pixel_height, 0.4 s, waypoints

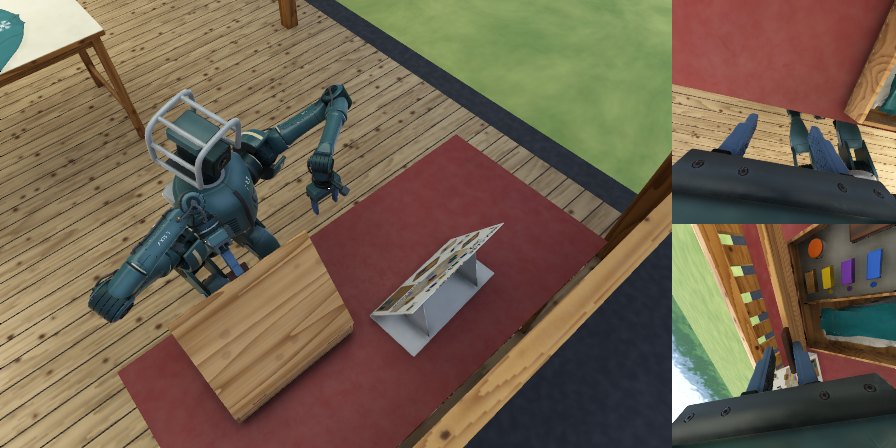R -298 1101 619, 46 72 -52, -45 70 56, 25. L -78 1302 978, 1 100 0, -77 0 -64, 71. Base. Camera 1485, -3 82 57, 100 3 0

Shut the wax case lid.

R237271379501500501499 B500500500
